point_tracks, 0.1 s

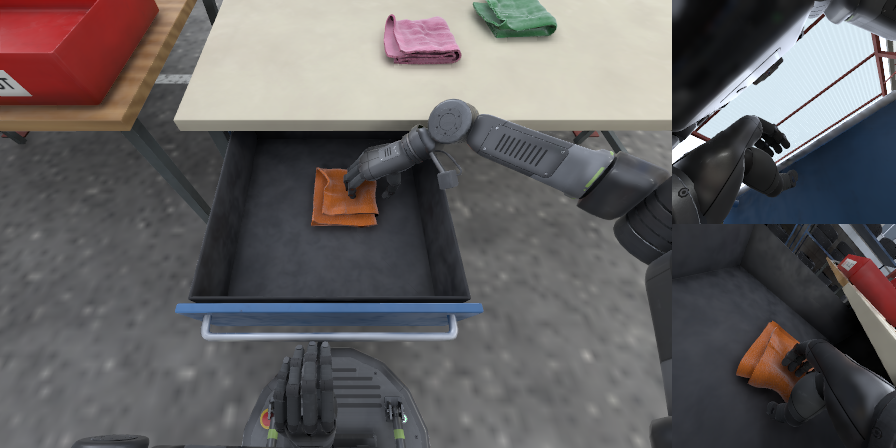R 78 -69 597, -8 47 88, -100 -4 -7, 59, tips 15 11 124, 20 86 124, 4 84 124, -12 81 122, -27 83 110. L -21 180 372, 0 -95 31, 0 31 95, 35, tips 15 -22 124, 21 -72 126, 4 -72 125, -13 -73 122, -28 -74 109. Base. Head 0 45. Camera 1151, 0 -47 -88
0: (382.0, 156.1, 0.491)
1: (386.3, 193.6, 0.599)
2: (352.1, 191.9, 0.594)
3: (0.015, 0.011, 0.124)
4: (0.020, 0.086, 0.124)
5: (0.004, 0.084, 0.124)
6: (-0.012, 0.081, 0.122)
7: (-0.027, 0.083, 0.110)
10: (318.6, 453.6, 0.335)
11: (321.5, 347.4, 0.398)
12: (319.3, 353.3, 0.346)
13: (0.015, -0.022, 0.124)
14: (0.021, -0.072, 0.126)
15: (0.004, -0.072, 0.125)
16: (-0.013, -0.073, 0.122)
17: (-0.028, -0.074, 0.109)
base: (0.000, 0.000, 0.000)
head: (0.000, 0.786)

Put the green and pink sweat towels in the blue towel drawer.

0: (383.9, 155.9, 0.490)
1: (387.0, 193.4, 0.598)
2: (355.1, 191.9, 0.593)
3: (0.015, 0.012, 0.124)
4: (0.021, 0.081, 0.125)
5: (0.004, 0.081, 0.125)
10: (318.5, 453.6, 0.335)
11: (321.4, 347.5, 0.398)
12: (319.3, 353.3, 0.346)
13: (0.015, -0.023, 0.124)
14: (0.022, -0.072, 0.126)
